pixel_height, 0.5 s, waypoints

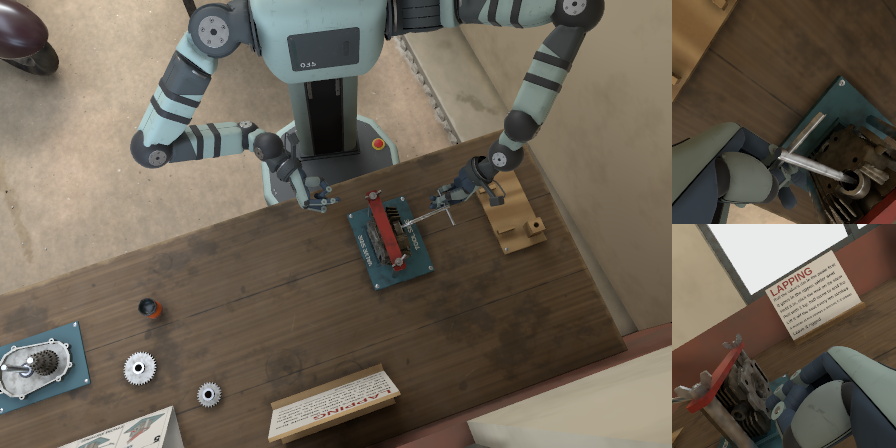R -28 1234 457, 97 17 -16, -16 1 -99, 0, tips 17 37 67, 15 40 104, 5 37 62, -8 34 55. L 189 1208 434, -91 28 -30, -26 -96 -11, 0, tips 13 -52 97, 19 -36 103, 4 -25 95, -9 -37 47. Base. Camera 1335, -2 95 31, 100 2 0

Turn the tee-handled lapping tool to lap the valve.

R336198101500500500500t500500500i500499500m500500500r500500500 L437209107383536460500t507480485i496515491m500502499r500500500 B500500500
